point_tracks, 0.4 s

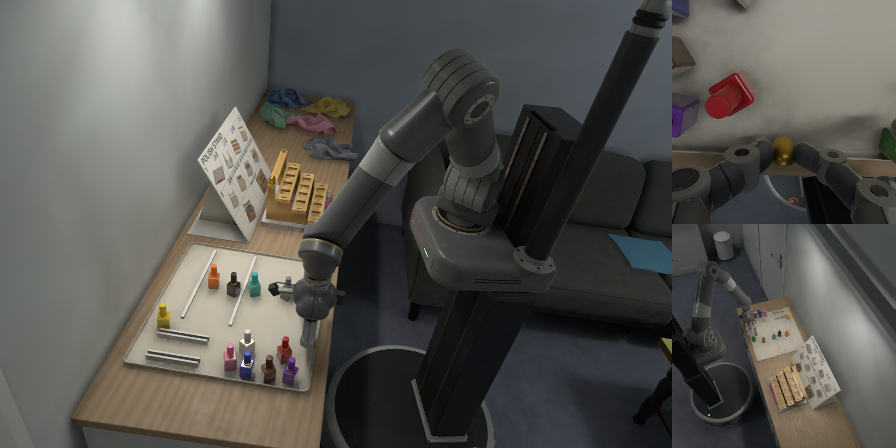R -65 262 1115, -14 79 60, 7 -60 80, 14, tips 0 -20 175, 30 99 175, 0 17 177, -30 97 175. Base. Camera 1687, 13 -81 -57
0: (313.1, 298.0, 1.042)
1: (306.9, 338.5, 1.101)
2: (308.6, 327.2, 1.128)
3: (0.000, -0.020, 0.175)
4: (0.030, 0.099, 0.175)
5: (0.000, 0.017, 0.177)
6: (-0.030, 0.097, 0.175)
base: (0.000, 0.000, 0.000)

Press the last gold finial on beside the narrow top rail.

0: (315.5, 271.6, 1.013)
1: (309.5, 312.2, 1.078)
2: (310.3, 305.6, 1.094)
3: (0.000, 0.002, 0.165)
4: (0.030, 0.097, 0.176)
5: (0.000, -0.017, 0.159)
6: (-0.030, 0.095, 0.176)
